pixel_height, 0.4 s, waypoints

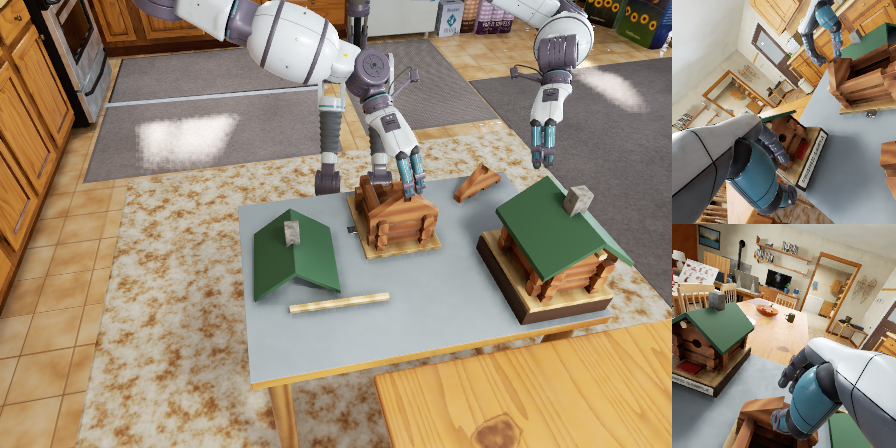R 167 634 795, 29 95 -11, 14 -15 -98, 37, tips 21 29 153, 30 86 155, 6 87 154. L 500 650 908, 14 94 -31, 40 24 88, 36, tips 22 -30 153, 30 -86 154, 5 -86 154. Base. Camera 823, 0 69 72, 100 0 0

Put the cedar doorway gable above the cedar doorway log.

R450163166495478500499t500500499i500500500m500500500 L541156173500500500501t500500500i500499500m500500500 B500500500
